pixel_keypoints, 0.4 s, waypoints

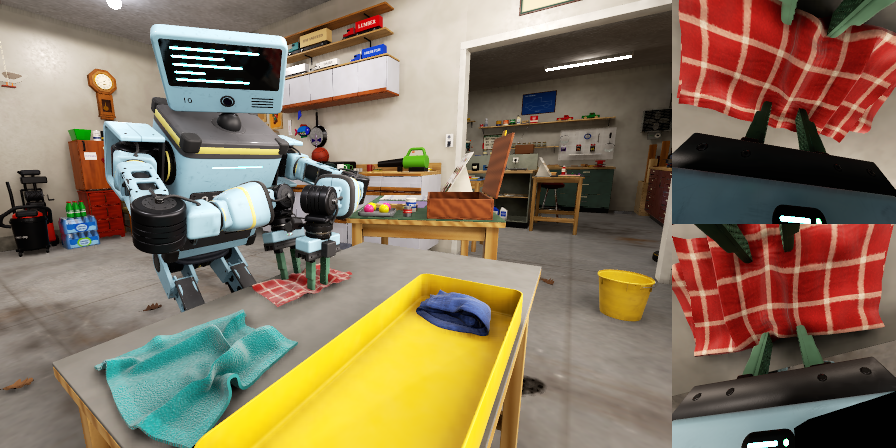R -123 134 876, 17 98 4, -66 14 -74, 35. L -46 146 804, -3 97 22, 65 -15 74, 35. Base. Camera 302, -2 -98 -18

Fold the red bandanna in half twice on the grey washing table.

R449507508466566515447575501 L485516509493578517473591502 B500500500
